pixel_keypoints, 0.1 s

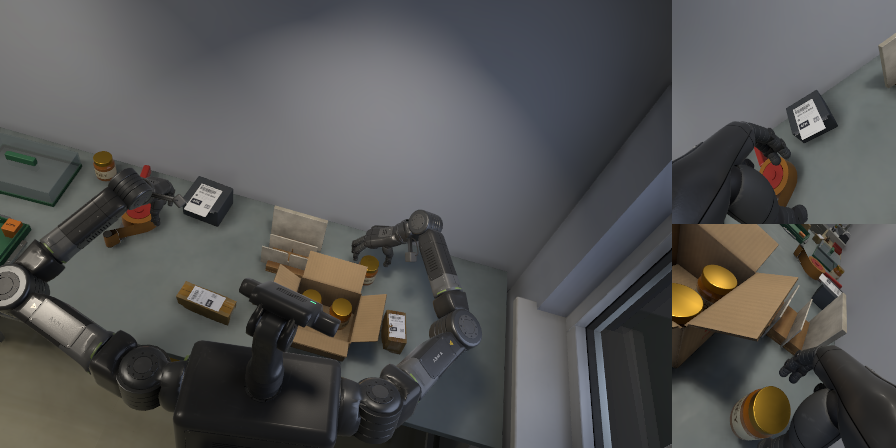R 103 102 1603, -16 61 77, -96 -27 2, 74, tips 15 2 125, 24 91 125, 6 92 125, -10 40 66, -21 39 59. L -447 -32 1414, -16 61 77, -16 76 -63, 55, tips 15 -12 124, 24 -82 125, 6 -82 125, -10 -41 66, -21 -39 59. Base. Camera 1387, 16 -61 -77

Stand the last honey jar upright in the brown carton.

R542519508549562508518548508t500500500m500499500r500500499l501500500 L322433500322494502331466498t500500500i500500500m500499500l500500500
